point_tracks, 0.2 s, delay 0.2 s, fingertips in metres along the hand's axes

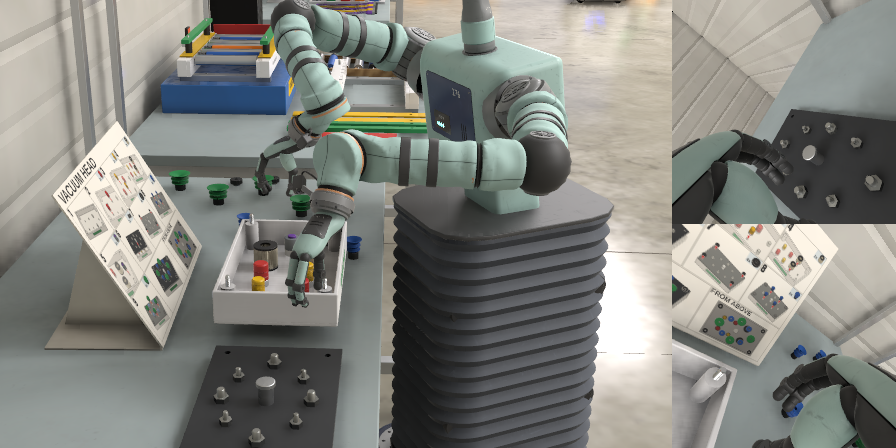R -111 -67 1807, 0 93 36, -88 -17 44, 37, tips 13 15 104, 20 64 105, 5 64 105. L -39 97 1376, 1 93 37, 43 -34 84, 44, tips 13 -11 104, 20 -68 105, 6 -67 105. Base. Camera 750, 0 -93 -37
0: (275.6, 127.0, 1.764)
1: (289.7, 190.3, 1.794)
2: (264.2, 185.7, 1.819)
3 thumb: (0.013, 0.015, 0.104)
4 index: (0.020, 0.064, 0.105)
5 middle: (0.005, 0.064, 0.105)
10: (306.5, 213.0, 1.331)
11: (318.0, 281.3, 1.403)
12: (298.2, 299.0, 1.350)
13 thumb: (0.013, -0.011, 0.104)
14 index: (0.020, -0.068, 0.105)
15 middle: (0.006, -0.067, 0.105)
base: (0.000, 0.000, 0.000)

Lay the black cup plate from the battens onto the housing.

0: (261.0, 103.5, 1.834)
1: (275.2, 164.7, 1.866)
2: (250.6, 160.5, 1.891)
3 thumb: (0.013, 0.014, 0.104)
10: (273.7, 257.2, 1.286)
11: (288.8, 326.8, 1.355)
12: (261.4, 344.9, 1.305)
